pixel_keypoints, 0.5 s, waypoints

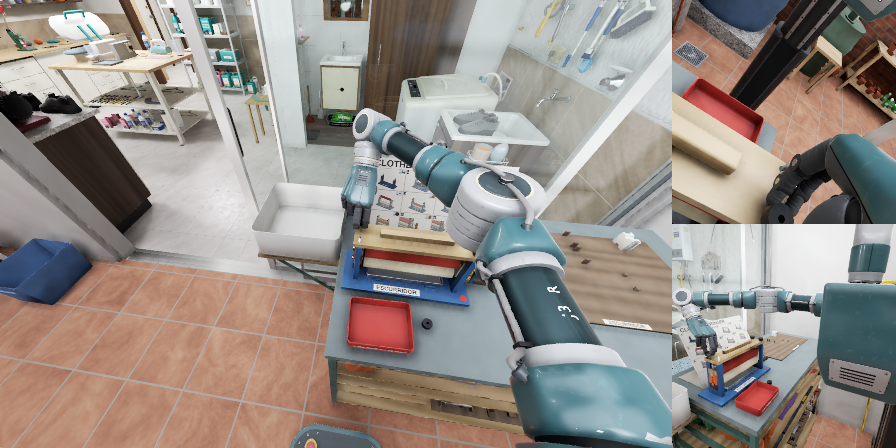R 69 -12 610, -2 69 73, -26 70 -67, 17, tips 14 30 124, 24 62 125, 5 63 125, -10 43 56, -22 42 51. Base. Camera 634, 0 -69 -72

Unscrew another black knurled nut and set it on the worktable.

R530433498524486489526494505t500508498i498492497m500494498r500499500l501500500 B500500500
